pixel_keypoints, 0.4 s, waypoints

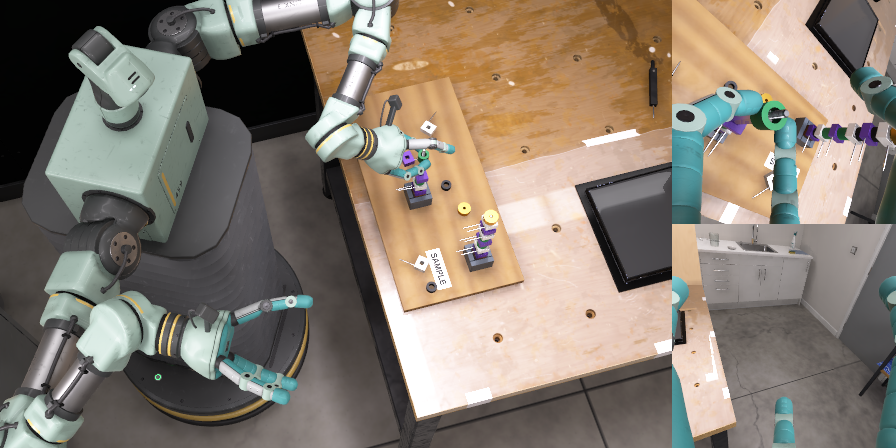R -62 187 1219, 98 20 -4, -21 98 -6, 142, tips 0 -82 147, 71 41 147, -71 41 147. L 175 -129 1741, 77 12 62, 63 -23 -74, 49, tips 0 62 147, 23 -14 146, -8 -3 147. Camera 1749, -2 -41 -91

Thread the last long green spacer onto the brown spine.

R370674500 L541407532595415534576427527t500500499i496501499m503500499
